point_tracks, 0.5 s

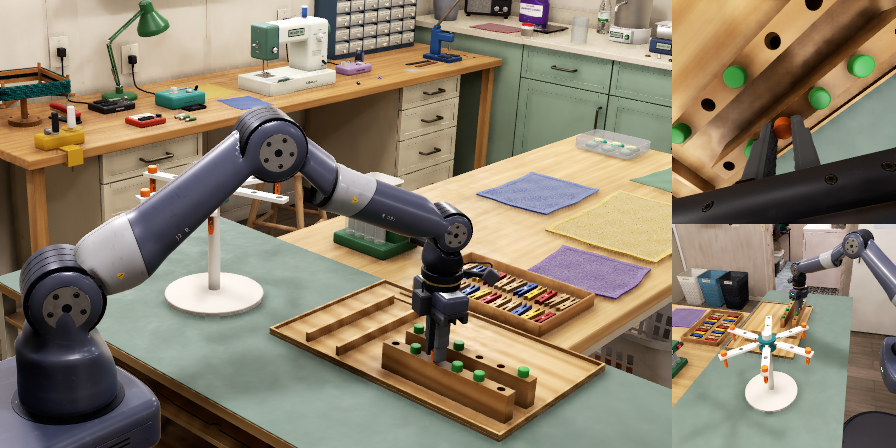R 169 214 1716, -4 94 35, 39 34 -86, 18. Base. Camera 869, 4 -94 -35
0: (440.2, 284.9, 1.674)
1: (429.6, 344.8, 1.732)
2: (440.2, 354.7, 1.700)
base: (0.000, 0.000, 0.000)

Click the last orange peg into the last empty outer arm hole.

0: (427.9, 222.9, 1.664)
1: (417.5, 285.7, 1.721)
2: (427.7, 293.5, 1.693)
